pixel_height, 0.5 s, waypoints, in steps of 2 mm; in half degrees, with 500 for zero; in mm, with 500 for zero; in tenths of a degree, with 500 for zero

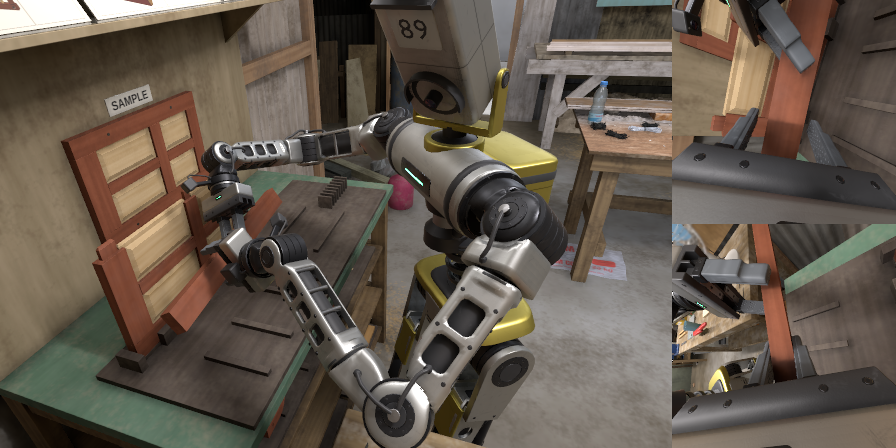R -235 493 754, 22 66 -71, -84 50 21, 24. L -250 487 676, -70 47 53, 48 87 -12, 69. Base. Camera 1548, -3 51 86, 100 5 0

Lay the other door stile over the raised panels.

R235244528500501500476 L227263538500500500500 B500500500
